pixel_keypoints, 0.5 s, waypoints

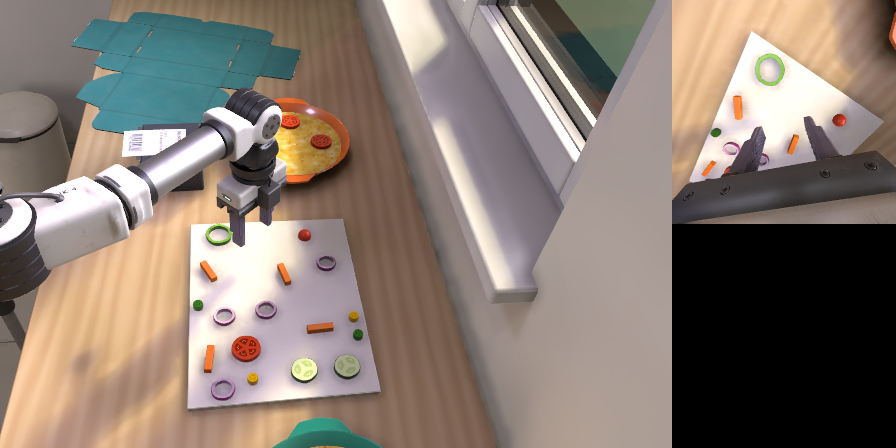R -138 6 1005, -10 70 71, 60 -53 60, 55. Base. Camera 815, 10 -69 -71

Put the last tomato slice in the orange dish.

R409578367392679377426632382 B500500500
